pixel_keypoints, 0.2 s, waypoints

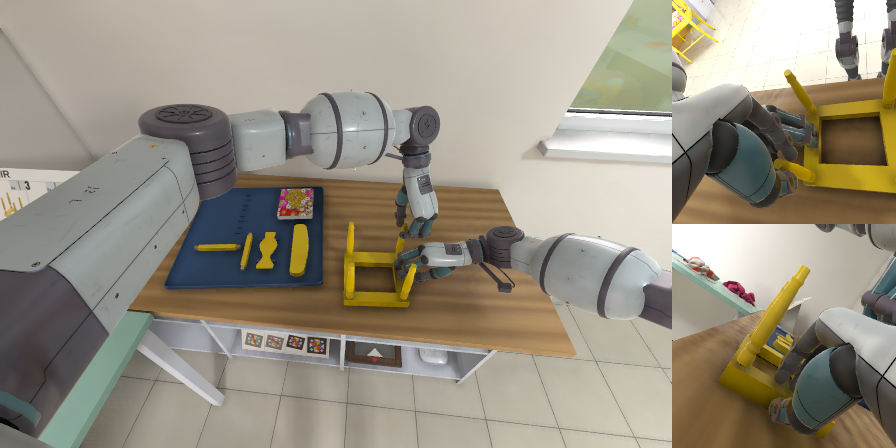R 195 143 766, -57 54 62, -82 -43 -38, 19, tips 21 38 153, 30 77 154, 5 78 155. L 180 7 731, -11 56 82, -45 -76 47, 11, tips 22 -42 153, 34 -74 154, 9 -73 154. Base. Head 6 46. Camera 685, 0 -70 -72

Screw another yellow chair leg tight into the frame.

R604547507573581502567575510t500500500i500500501m501491497 L584456509563500495570506506t501500500i500500500m500502499 B500500500
